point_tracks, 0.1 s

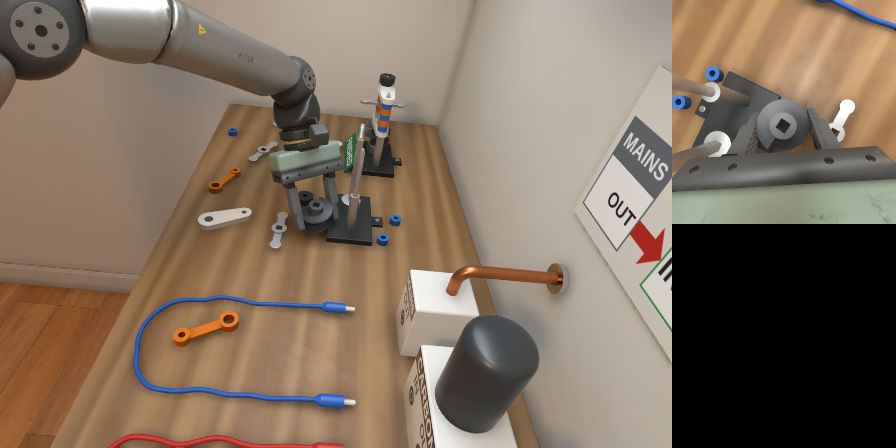R -34 -12 725, 16 94 30, -87 28 -41, 55. Base. Camera 493, 10 -76 -64
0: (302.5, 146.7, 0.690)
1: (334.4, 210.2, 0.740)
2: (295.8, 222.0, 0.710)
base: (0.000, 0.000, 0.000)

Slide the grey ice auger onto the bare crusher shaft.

0: (293.3, 132.9, 0.661)
1: (326.5, 198.6, 0.714)
2: (293.7, 211.2, 0.683)
